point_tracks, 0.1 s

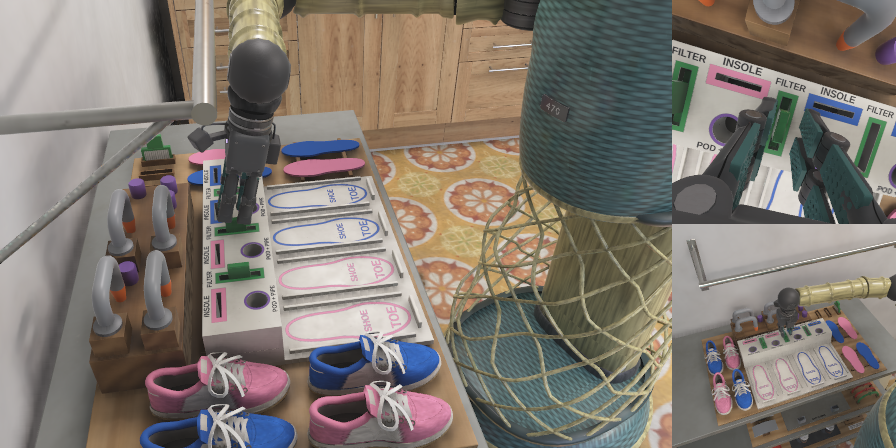R -160 -29 963, -24 78 58, -16 -62 77, 25. Base. Camera 721, 0 -78 -63
0: (245.7, 140.0, 0.893)
1: (234.7, 213.6, 0.945)
2: (233.8, 196.7, 0.980)
base: (0.000, 0.000, 0.000)

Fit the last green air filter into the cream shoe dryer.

0: (234.3, 118.7, 0.903)
1: (224.0, 194.0, 0.952)
2: (223.4, 176.3, 0.991)
